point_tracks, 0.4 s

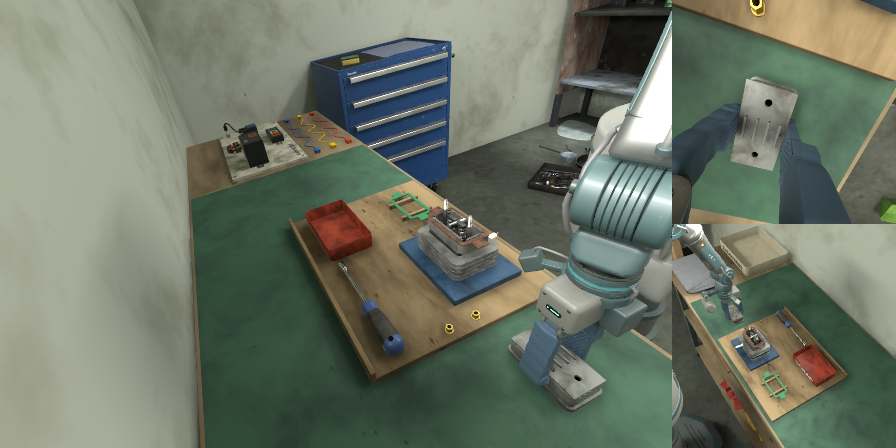R 318 176 458, 17 80 57, 91 -34 22, 51. Base. Camera 1317, -16 -80 -57
0: (591.5, 292.1, 0.389)
1: (547.3, 363.5, 0.451)
2: (587.2, 341.2, 0.466)
base: (0.000, 0.000, 0.000)

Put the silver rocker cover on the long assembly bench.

0: (590.7, 292.2, 0.390)
1: (542.6, 366.0, 0.449)
2: (590.9, 339.1, 0.468)
